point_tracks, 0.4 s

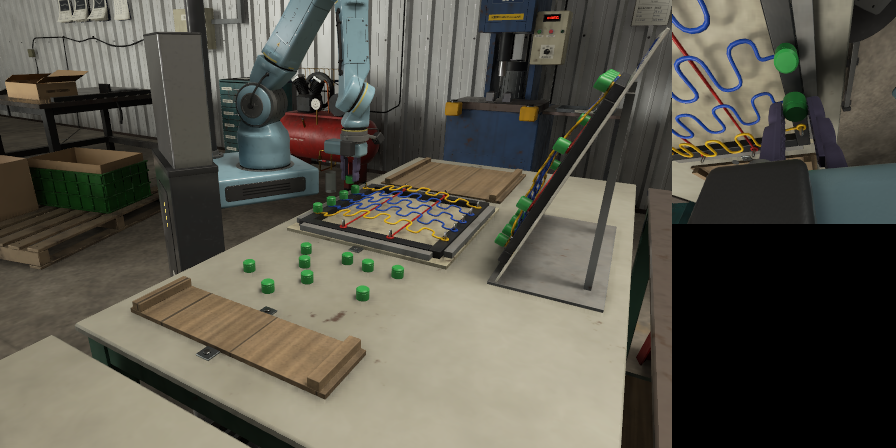R 45 -121 1166, 0 94 35, -85 -19 49, 21. Base. Camera 375, 0 -93 -36
0: (353.6, 127.2, 1.124)
1: (359.9, 176.2, 1.156)
2: (345.8, 174.0, 1.176)
base: (0.000, 0.000, 0.000)

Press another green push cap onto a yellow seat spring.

0: (368.2, 125.0, 1.185)
1: (370.3, 171.1, 1.222)
2: (363.7, 170.1, 1.232)
